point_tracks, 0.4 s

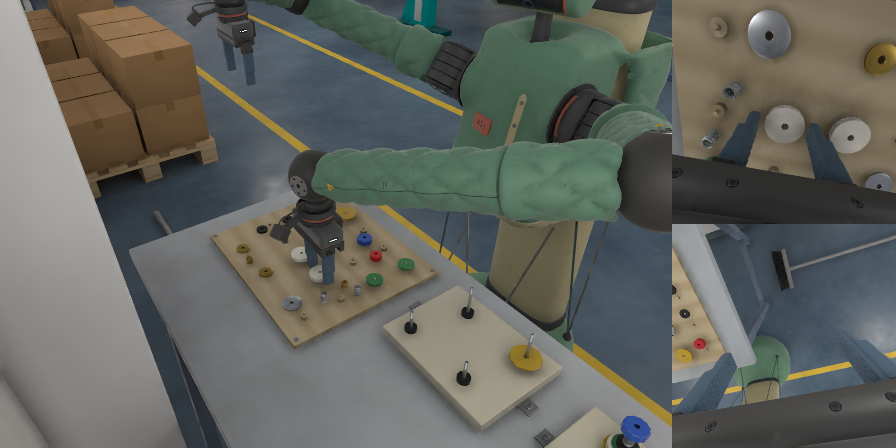R -227 -361 1196, 3 81 59, -51 -49 70, 110. L -31 87 972, 3 81 59, -52 -49 70, 51. Camera 1497, -3 -81 -59
0: (231.8, 18.2, 1.126)
1: (250.3, 79.1, 1.150)
2: (229.5, 63.8, 1.242)
10: (315.8, 217.1, 0.901)
11: (310.3, 258.0, 0.997)
12: (328.5, 278.3, 0.947)

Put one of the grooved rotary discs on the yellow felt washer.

0: (232.0, 18.1, 1.126)
1: (250.5, 78.9, 1.151)
2: (229.6, 63.6, 1.242)
10: (316.1, 218.6, 0.904)
11: (312.3, 261.2, 0.994)
12: (326.9, 277.5, 0.954)
